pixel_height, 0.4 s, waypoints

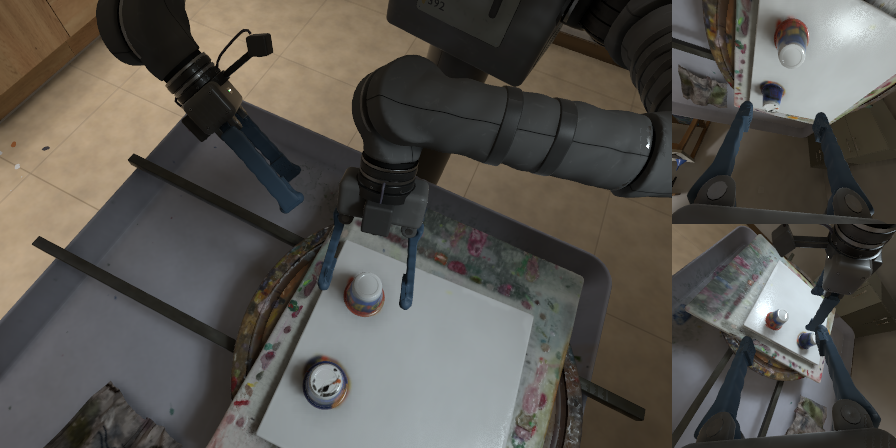R -52 492 306, 62 65 -43, 9 -61 -79, 96. L 57 537 174, -7 87 -49, 97 -5 -24, 96. Camera 887, 3 90 44, 100 -3 0

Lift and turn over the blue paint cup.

R263241372501520447500 L328355275474492512500
